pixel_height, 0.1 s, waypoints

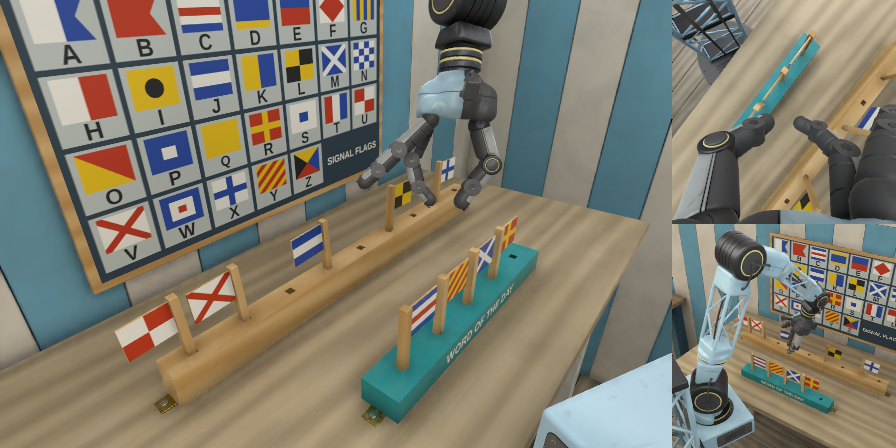R 156 252 580, -12 93 -34, -99 -7 14, 25, tips 0 -25 176, 30 122 159, 0 23 178, -30 125 157. Base. Camera 476, -2 46 89, 100 4 0

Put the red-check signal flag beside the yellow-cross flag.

R369203231497399500501t500499500i500503498m500500500r500498501 B499500500
